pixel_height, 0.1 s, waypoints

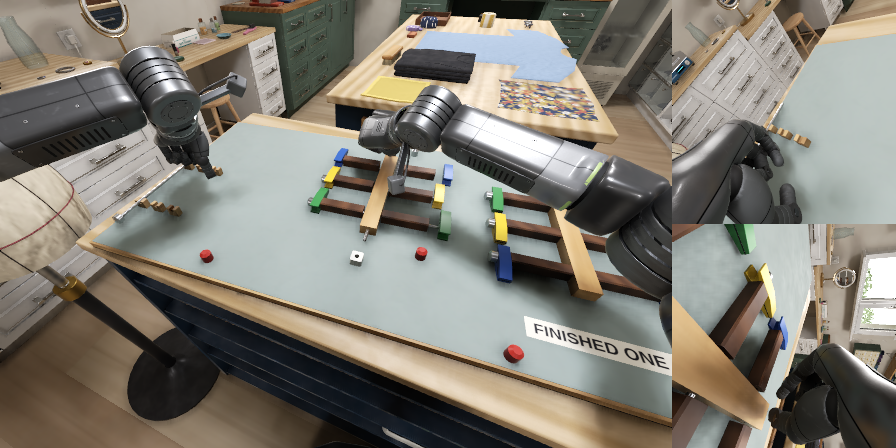R 102 334 551, 34 71 62, -88 0 48, 4, tips 15 33 124, 16 60 126, 6 44 74, -10 40 66, -21 39 60. L -270 322 465, 3 100 2, 60 0 -80, 11, tips 17 -29 106, 18 -66 108, 6 -43 74, -10 -40 66, -21 -40 59. Base. Camera 390, -2 72 70, 100 2 0

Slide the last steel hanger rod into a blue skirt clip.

R383150056499500500499t500500500i500500500m500500500r500500501l500500501 L164175063498459502499t500500500i500500500m500500499r500499500l500500500 B500500500
